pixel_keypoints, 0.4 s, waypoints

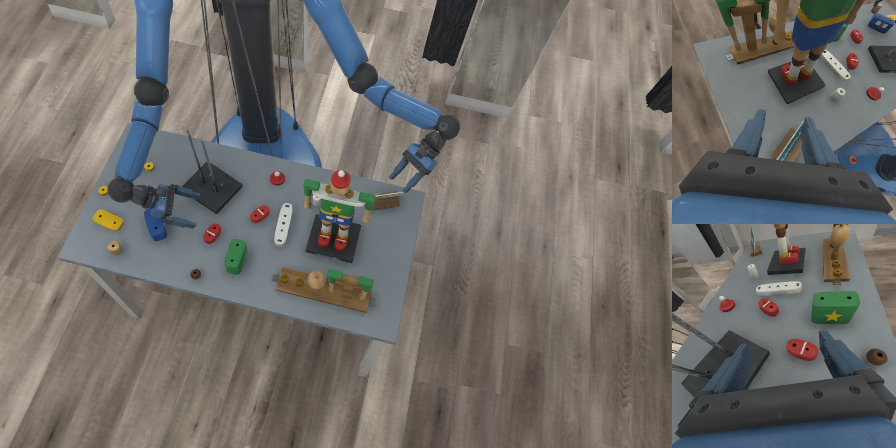R -451 -44 1690, 80 25 55, 2 89 -45, 94. L 202 -131 1690, -59 71 39, -64 -70 31, 51. Base. Camera 1637, 5 -45 -89

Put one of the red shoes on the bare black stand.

R341465531381479517362520519 L587394500
